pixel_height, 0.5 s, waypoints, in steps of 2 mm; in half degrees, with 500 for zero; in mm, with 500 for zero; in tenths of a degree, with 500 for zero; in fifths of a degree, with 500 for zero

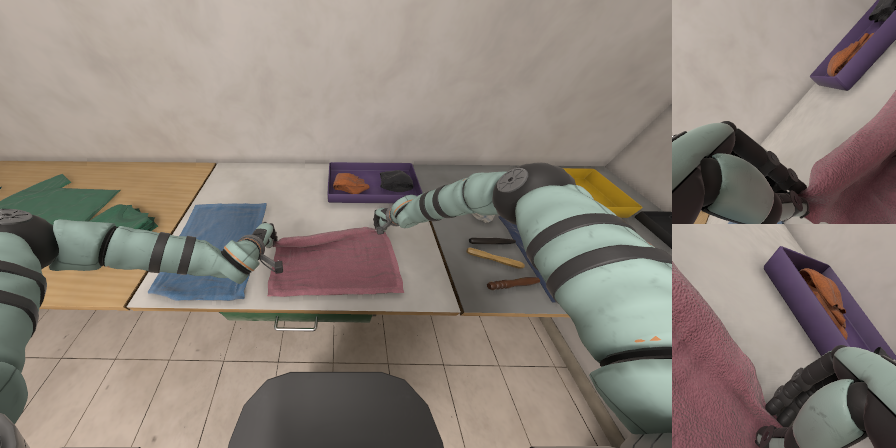R 152 603 507, 0 100 0, -30 -1 95, 9, tips 13 27 104, 18 49 105, 3 48 105. L -186 530 400, 2 93 36, -5 36 -93, 0, tips 12 -32 105, 18 -43 106, 4 -41 105. Base. Head 0 45. Camera 1437, 0 75 66, 100 0 0

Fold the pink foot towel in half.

R378229416500500500491t500508500i500490499m500491500 L272240453t507458472i495530481m501514491 B500500500 E500500
